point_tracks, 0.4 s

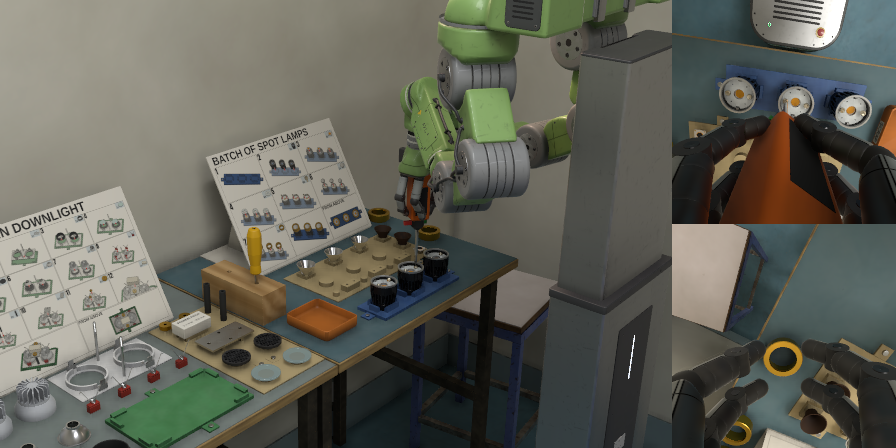R 271 -69 2401, 0 92 39, -21 38 -90, 28, tips 18 -22 147, 18 22 146, -18 22 146, -18 -22 146. L 177 -30 2102, -1 91 41, -57 33 -75, 18, tips 21 15 144, 18 -19 145, -18 -17 145, -18 17 145. Base. Camera 995, 0 -92 -39
0: (446.4, 149.6, 2.354)
1: (445.2, 192.0, 2.423)
2: (443.2, 198.9, 2.380)
3: (0.018, -0.022, 0.147)
4: (0.018, 0.022, 0.146)
5: (-0.018, 0.022, 0.146)
6: (-0.018, -0.022, 0.146)
10: (419.0, 157.5, 2.052)
11: (412.0, 212.1, 2.088)
12: (420.8, 206.5, 2.116)
13: (0.021, 0.015, 0.144)
14: (0.018, -0.019, 0.145)
15: (-0.018, -0.017, 0.145)
16: (-0.018, 0.017, 0.145)
base: (0.000, 0.000, 0.000)

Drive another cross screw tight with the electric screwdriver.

0: (446.6, 149.7, 2.354)
1: (445.2, 192.1, 2.423)
2: (443.2, 199.0, 2.379)
3: (0.018, -0.022, 0.146)
10: (409.5, 156.5, 2.032)
11: (403.6, 210.1, 2.075)
12: (410.9, 207.3, 2.089)
13: (0.018, -0.018, 0.124)
14: (0.020, 0.029, 0.112)
15: (-0.018, 0.028, 0.113)
16: (-0.018, -0.029, 0.112)
